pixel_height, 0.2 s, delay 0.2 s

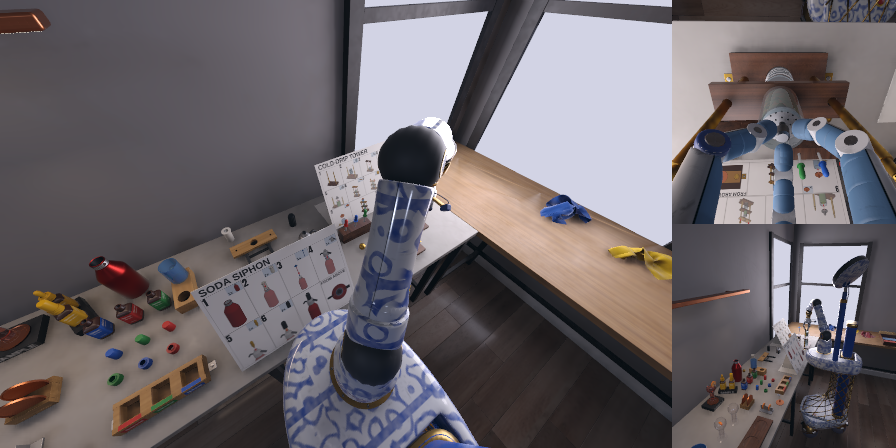R 264 565 543, -6 100 1, -100 -6 -4, 17, tips 0 -16 147, 15 9 147, -14 8 147. Base. Camera 789, 0 75 67, 100 0 0

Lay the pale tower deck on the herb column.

R413210246500500500499t500500500i500500499m500500500 B500500500
